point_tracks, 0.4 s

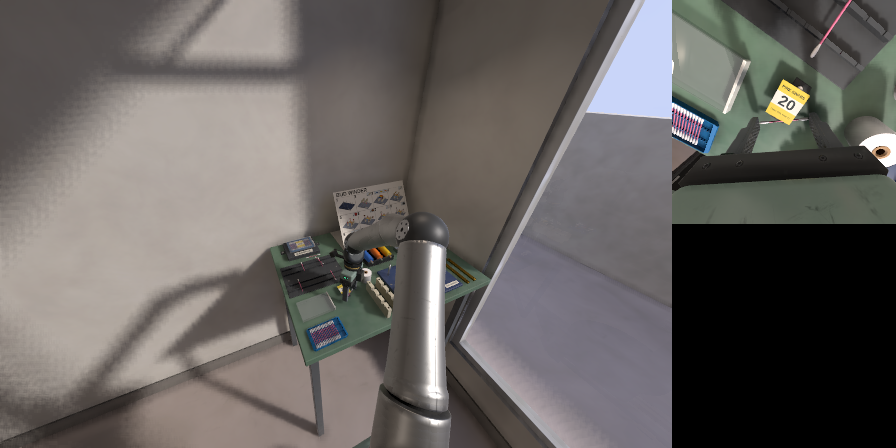R 54 269 889, -6 91 42, 47 -35 81, 71. Base. Camera 719, 0 -85 -53
0: (351.4, 265.8, 0.839)
1: (343.7, 297.9, 0.852)
2: (353.3, 284.3, 0.926)
base: (0.000, 0.000, 0.000)

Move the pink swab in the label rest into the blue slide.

0: (354.9, 265.0, 0.803)
1: (343.7, 296.4, 0.825)
2: (357.7, 284.9, 0.887)
